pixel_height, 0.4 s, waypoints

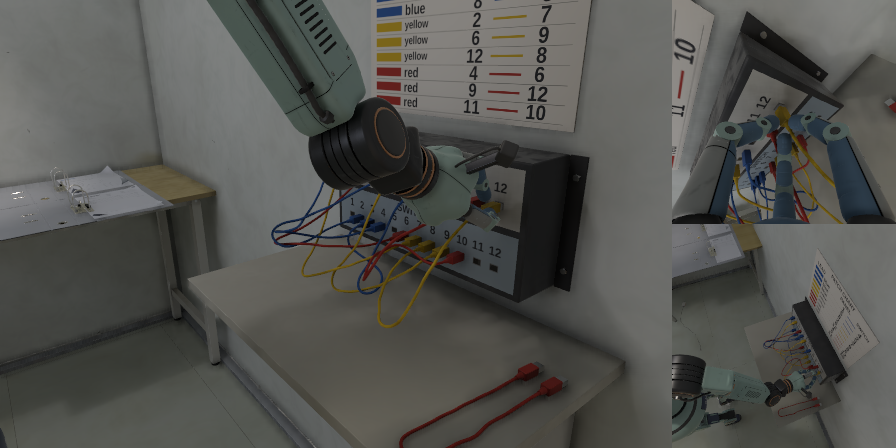R 184 200 620, 66 45 61, -32 89 -31, 15, tips 0 -15 146, 13 7 146, -14 9 146. Base. Camera 414, -1 34 94, 100 3 0

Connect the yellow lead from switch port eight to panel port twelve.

R478205214500500500488t500506500i494496500m506495500 B500500500
